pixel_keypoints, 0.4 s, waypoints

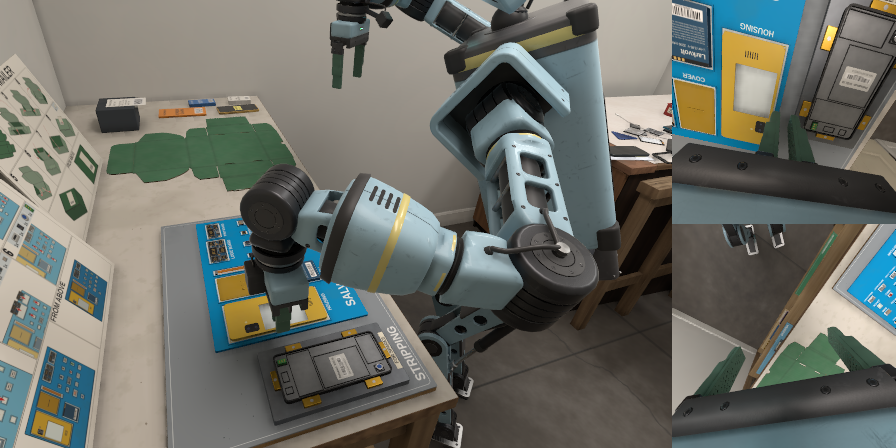R 28 -345 956, -5 83 56, -42 49 -77, 110. L -81 140 602, -7 80 60, 34 58 -74, 12. Base. Camera 518, 5 -83 -56

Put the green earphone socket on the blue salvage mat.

R515196500 L446600437 B500500500
